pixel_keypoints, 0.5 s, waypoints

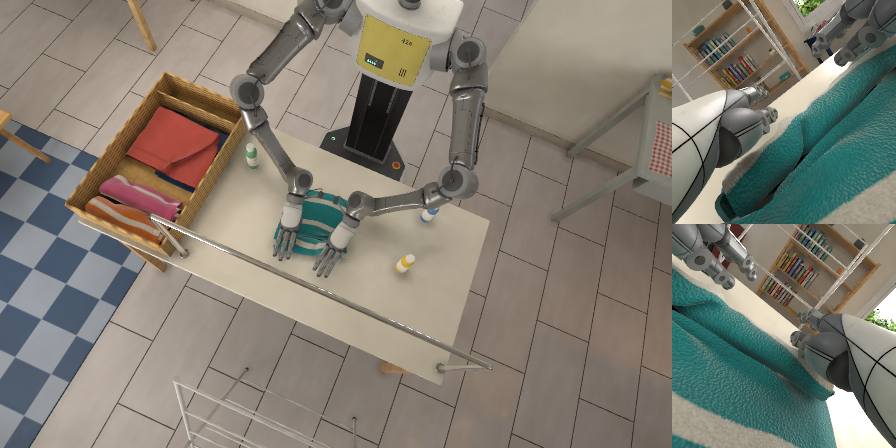R -166 58 1483, -18 67 72, -17 70 -69, 39, tips 31 105 101, 29 155 105, 5 165 110, -19 156 106. L -28 113 1477, -28 63 73, 41 -61 68, 39, tips 30 -105 101, 29 -154 105, 5 -166 110, -19 -157 105. Base. Camera 2218, 10 -34 -93

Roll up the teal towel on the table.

R460473469458497473455518467t500500500i500500500m500500500r500500500 L505500469499521474491540468t500500499i500500500m500500500r500501501 B500500500
